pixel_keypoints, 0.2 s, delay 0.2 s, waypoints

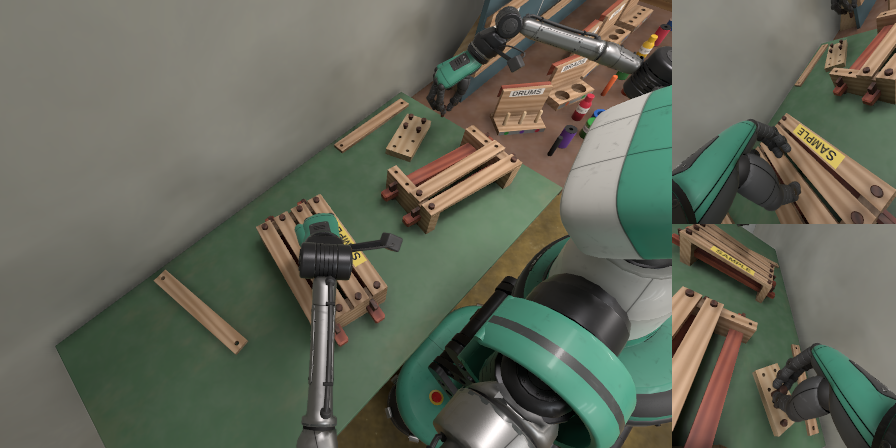R 280 -299 933, 6 51 86, -98 19 -5, 5, tips 16 37 124, 24 54 125, 6 60 125, -9 41 58, -21 41 53. L -11 50 721, 6 47 88, 21 86 -47, 42, tips 15 -18 124, 24 -75 126, 6 -75 125, -10 -40 66, -21 -39 60. Base. Camera 828, -6 -52 -85

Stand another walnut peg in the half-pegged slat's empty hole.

R662276470649337472643340473t501510497i499497499m500493497r499503498l500501498 L489493498498560496491514500t500500500i500500500m500500500r500500499l500500500 B500500500
